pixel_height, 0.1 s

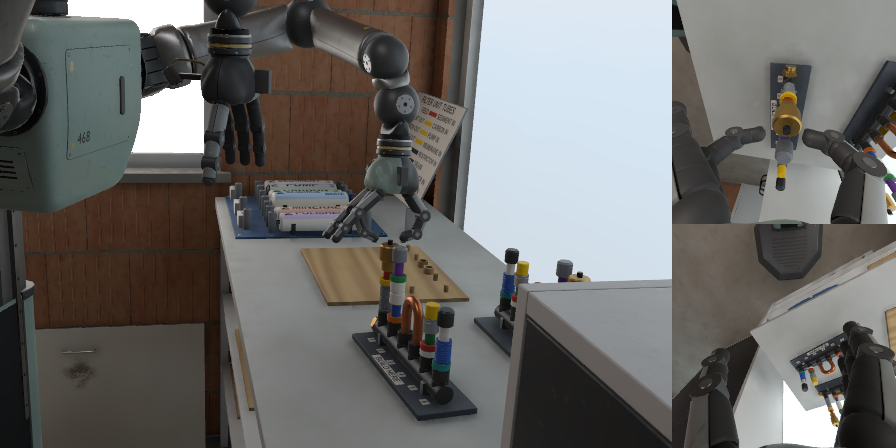R -140 212 1058, 0 100 0, 20 0 98, 126, tips 0 -75 145, 23 74 147, 0 74 147, -23 74 147. L 107 380 1271, -1 99 -15, 96 5 29, 38, tips 0 29 129, 23 -102 129, 0 -27 130, -23 -102 129. Base. Camera 573, 1 27 96, 100 -4 0

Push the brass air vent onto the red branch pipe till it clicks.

R228163360 L388241193500500500481t500489500i500500500m500510500r500500500 B500500500
